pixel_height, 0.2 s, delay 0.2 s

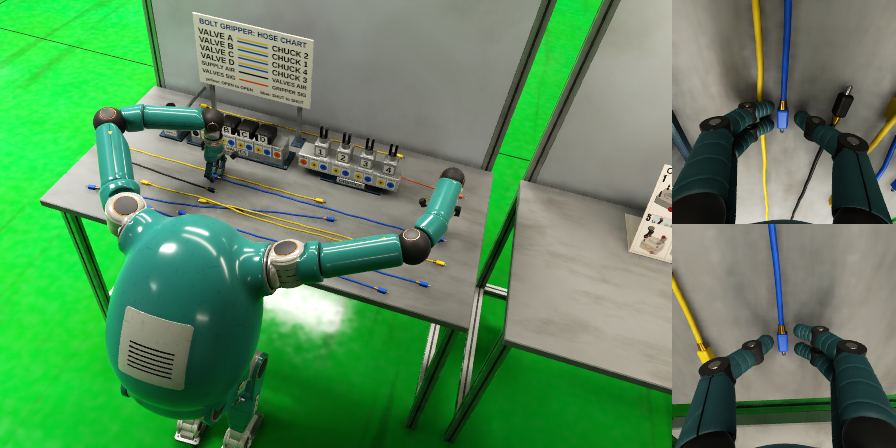R 440 1269 1178, 6 100 -1, 30 0 95, 22, tips 0 -20 145, 12 18 147, -12 19 147. L -311 1277 1403, -6 100 3, -29 1 -96, 21, tips 0 20 145, 12 -18 146, -12 -19 146. Base. Camera 1293, 6 73 69, 100 -8 0

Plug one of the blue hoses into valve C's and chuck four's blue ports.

R438235018500500500501t500499500i500500500m500500500 L214176009500500500501t500499500i500499500m500500500 B500500500
